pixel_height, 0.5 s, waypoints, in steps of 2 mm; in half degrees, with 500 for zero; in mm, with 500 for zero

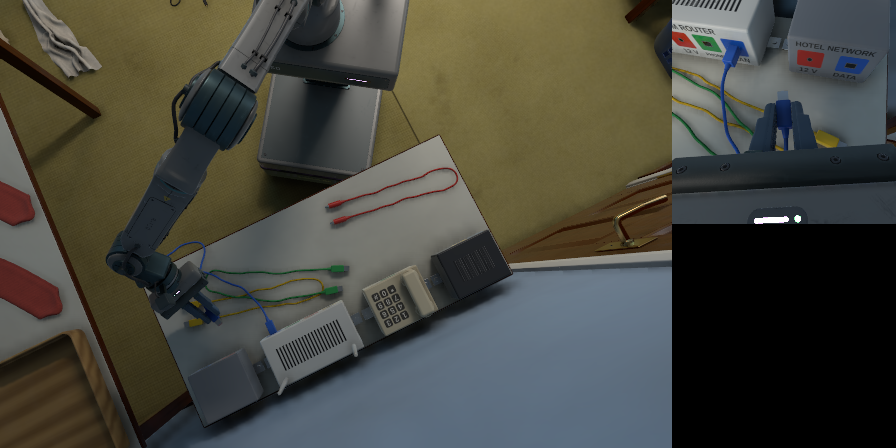R -277 1012 -76, 50 66 -55, -74 -1 -68, 15. Camera 1938, 0 99 12, 100 0 0

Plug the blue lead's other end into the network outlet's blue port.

R195346450499533500485
